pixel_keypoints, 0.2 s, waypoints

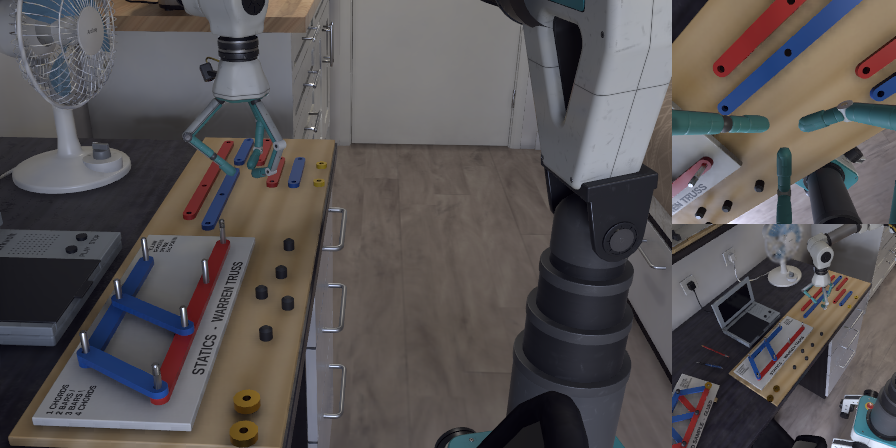R -141 -61 1152, 1 91 42, 96 -13 26, 32, tips 0 -23 167, 19 11 167, -19 11 167. Base. Camera 513, 0 -90 -44

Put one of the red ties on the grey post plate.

R421314551409420554440417548t500500500i500500500m500501500 B500500500
